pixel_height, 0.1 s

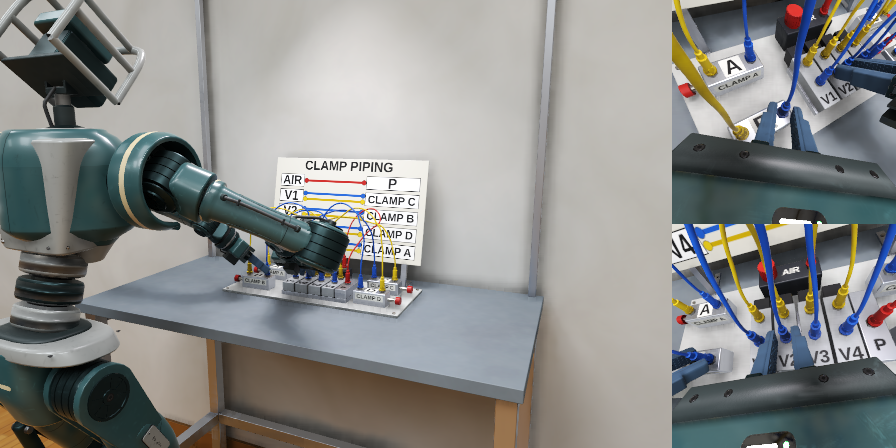R -83 391 1356, 26 63 73, 93 3 -36, 19. L -207 391 1398, 66 68 30, 43 -1 -90, 19. Base. Camera 462, 0 19 98, 100 1 0

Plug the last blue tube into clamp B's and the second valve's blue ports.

R304270075 L258266074 B500500500
